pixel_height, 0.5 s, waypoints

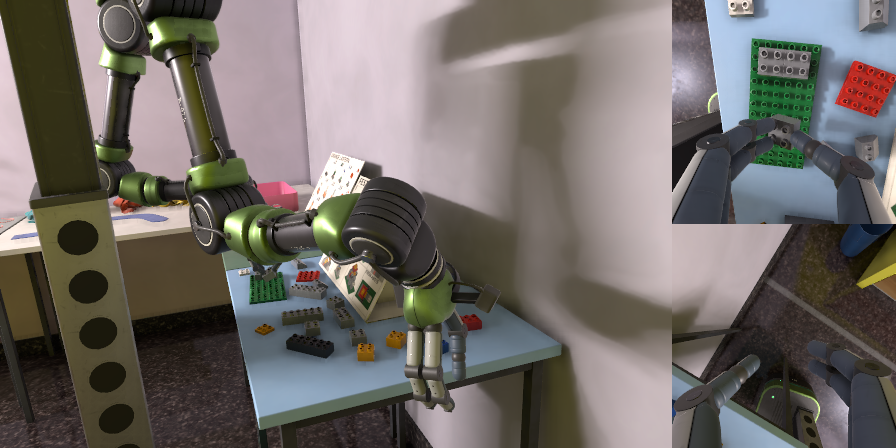R 119 349 509, 16 98 -13, -56 -1 -83, 52, tips 0 -35 145, 12 34 146, -12 34 146. L -207 425 1179, -7 99 10, 98 5 18, 17, tips 0 15 143, 12 -18 147, -12 -19 146. Base. Camera 492, -2 26 97, 100 6 0

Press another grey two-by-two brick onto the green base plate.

R447382142500500500501t500500500i500501500m500501500 L256284061500498501486t500484494i500520490m500519492 B500500500
